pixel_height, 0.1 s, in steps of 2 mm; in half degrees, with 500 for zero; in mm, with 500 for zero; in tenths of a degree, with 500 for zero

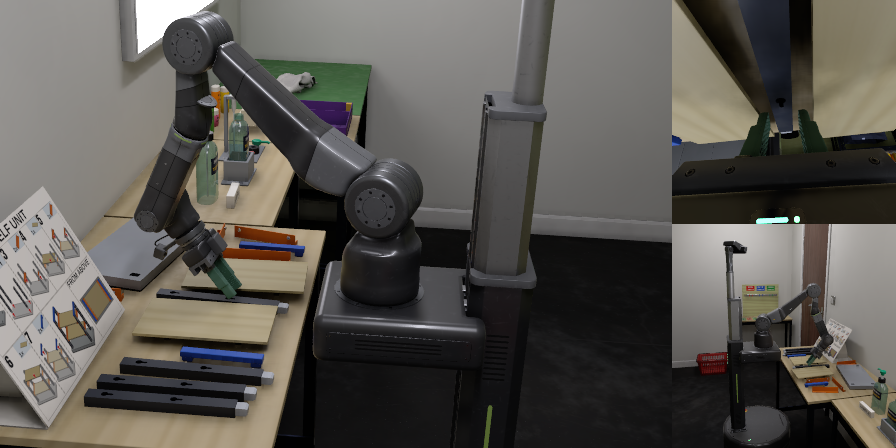R -188 845 1721, 60 80 -9, 16 0 99, 33. Base. Camera 1669, 1 37 93, 100 -3 0

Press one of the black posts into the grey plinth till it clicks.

R231294404500500500500 B500500500
